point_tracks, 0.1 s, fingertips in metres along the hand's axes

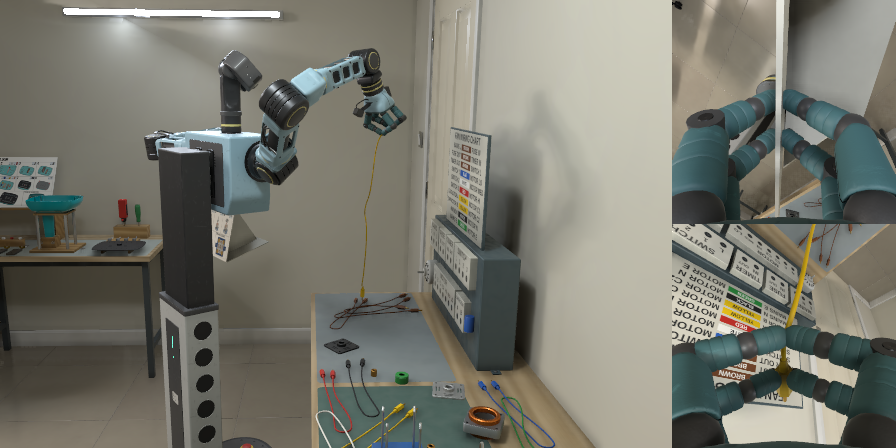R 150 -255 1700, 34 80 50, -68 -15 72, 0, tips 19 -5 109, 19 7 109, -19 9 108, -19 -10 108. L -465 -150 2392, -21 98 5, 78 14 60, 0, tips 19 4 129, 19 -9 129, -19 -9 130, -19 3 129. Base. Camera 713, 1 -98 -21
0: (374.6, 95.1, 1.641)
1: (390.3, 133.5, 1.693)
2: (385.1, 133.1, 1.707)
3 thumb: (0.019, -0.005, 0.109)
4 index: (0.019, 0.007, 0.109)
5 middle: (-0.019, 0.009, 0.108)
6 ring: (-0.019, -0.010, 0.108)
10: (224.8, 156.0, 2.386)
11: (221.0, 185.9, 2.398)
12: (216.5, 185.1, 2.386)
13 thumb: (0.019, 0.004, 0.129)
14 index: (0.019, -0.009, 0.129)
15 middle: (-0.019, -0.009, 0.130)
16 ring: (-0.019, 0.003, 0.129)
base: (0.000, 0.000, 0.000)

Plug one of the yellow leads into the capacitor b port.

0: (374.0, 95.2, 1.643)
1: (389.6, 133.5, 1.696)
2: (384.4, 133.1, 1.710)
3 thumb: (0.019, 0.001, 0.104)
4 index: (0.019, -0.003, 0.102)
5 middle: (-0.019, 0.002, 0.103)
6 ring: (-0.019, -0.002, 0.103)
10: (224.9, 155.8, 2.385)
11: (221.0, 185.7, 2.398)
12: (216.5, 184.8, 2.386)
13 thumb: (0.019, -0.013, 0.119)
14 index: (0.019, 0.026, 0.101)
15 middle: (-0.020, 0.028, 0.097)
16 ring: (-0.019, -0.029, 0.105)
